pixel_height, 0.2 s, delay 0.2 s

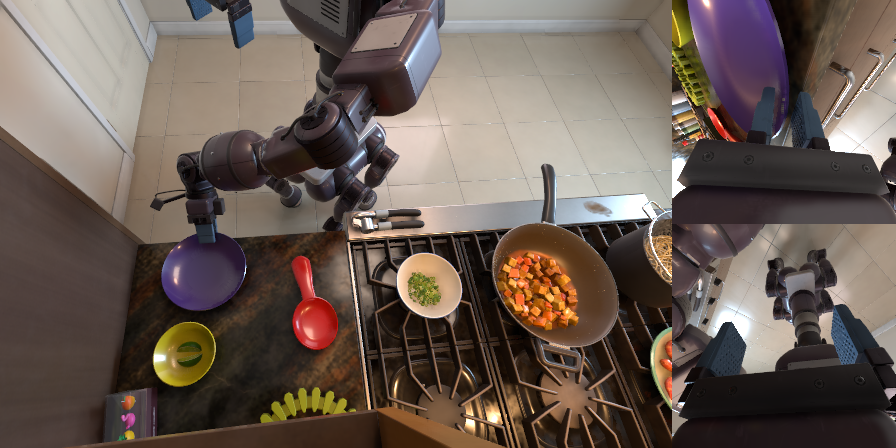R -172 381 554, 0 100 0, -78 0 63, 94. L -271 787 324, 7 70 -71, -7 71 70, 22. Camera 809, 6 91 42, 100 -6 0

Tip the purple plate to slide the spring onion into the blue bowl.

R221021428 L204215061500500500535
